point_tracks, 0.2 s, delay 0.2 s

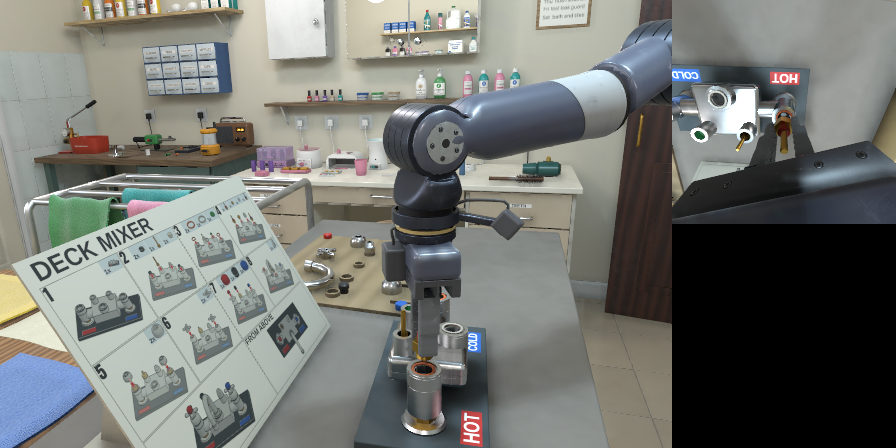R 100 129 569, 4 96 28, 6 28 -96, 23. Base. Camera 416, -4 -96 -28
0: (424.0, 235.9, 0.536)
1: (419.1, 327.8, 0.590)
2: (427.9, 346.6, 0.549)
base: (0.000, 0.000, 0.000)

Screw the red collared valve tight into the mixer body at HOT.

0: (424.1, 239.5, 0.537)
1: (421.2, 335.7, 0.580)
2: (425.4, 344.6, 0.560)
